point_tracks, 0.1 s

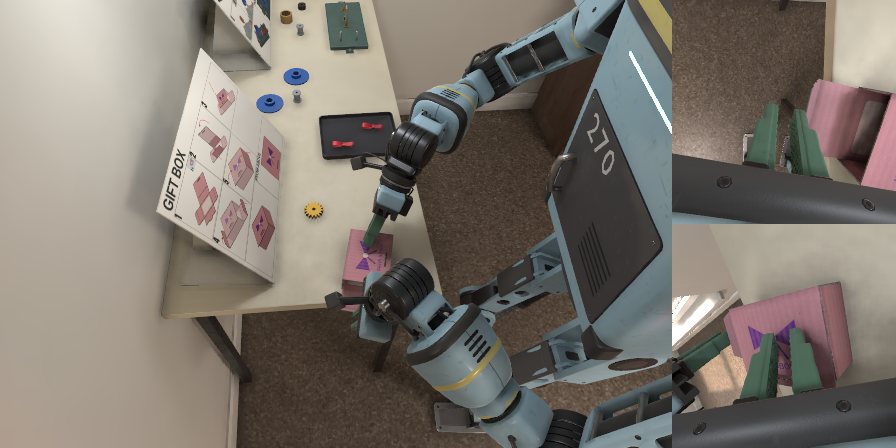R 68 30 856, -37 85 37, 13 -35 93, 13. L 43 184 797, -27 43 86, 16 -86 48, 13. Base. Camera 1574, 1 -55 -83
0: (392.9, 185.8, 0.811)
1: (367.9, 240.8, 0.841)
2: (368.7, 234.6, 0.872)
10: (380.2, 303.2, 0.693)
11: (358.7, 311.3, 0.805)
12: (356.4, 328.2, 0.789)
base: (0.000, 0.000, 0.000)

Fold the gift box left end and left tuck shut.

0: (392.5, 187.4, 0.815)
1: (367.8, 242.1, 0.846)
2: (368.8, 235.7, 0.877)
10: (379.1, 311.1, 0.683)
11: (359.6, 304.6, 0.800)
12: (357.2, 322.2, 0.791)
